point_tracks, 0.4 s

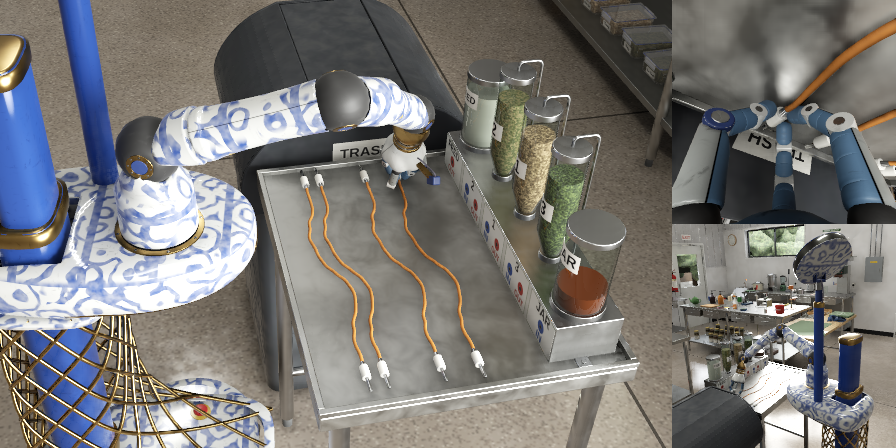R 130 -104 2006, -8 42 91, -98 12 -14, 15, tips 0 -17 146, 7 8 144, -15 9 147. Base. Camera 1205, 2 -77 -63
0: (404.1, 147.0, 1.897)
1: (403.5, 173.6, 2.008)
2: (387.8, 175.4, 2.003)
3: (0.000, -0.017, 0.146)
4: (0.007, 0.008, 0.144)
5: (-0.015, 0.009, 0.147)
base: (0.000, 0.000, 0.000)

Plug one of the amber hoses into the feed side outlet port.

0: (403.4, 150.6, 1.904)
1: (406.5, 176.9, 2.016)
2: (381.9, 179.3, 2.008)
3: (0.000, 0.018, 0.121)
4: (-0.026, -0.015, 0.108)
5: (0.026, -0.015, 0.107)
